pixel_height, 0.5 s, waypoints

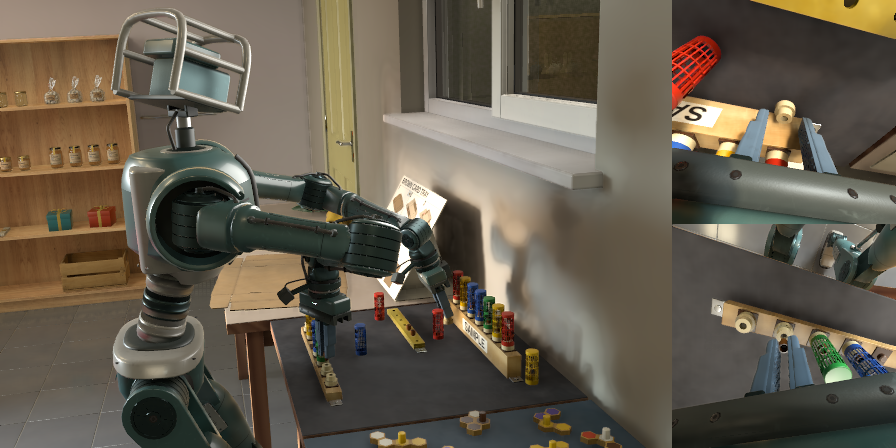R -49 598 1425, -1 100 1, -64 -1 77, 10. L 235 634 1732, 33 94 6, -17 -1 99, 35. Base. Camera 670, -1 23 97, 100 5 0

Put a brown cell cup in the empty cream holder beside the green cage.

R326354062500500500497 L444312026 B500500500
